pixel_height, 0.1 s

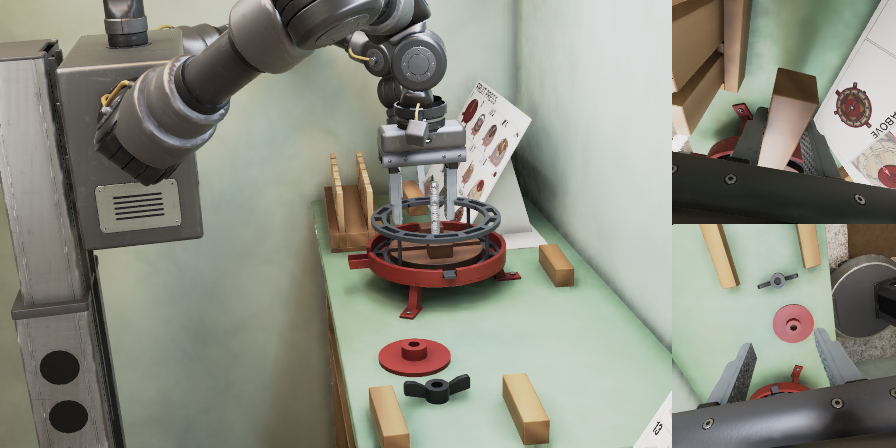R 97 406 1158, 0 100 0, -100 0 -8, 60. L 121 567 1752, 4 94 -33, 99 -1 10, 33. Base. Camera 676, -2 34 94, 100 6 0

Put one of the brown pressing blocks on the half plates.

R422211270 L408165168500500500490
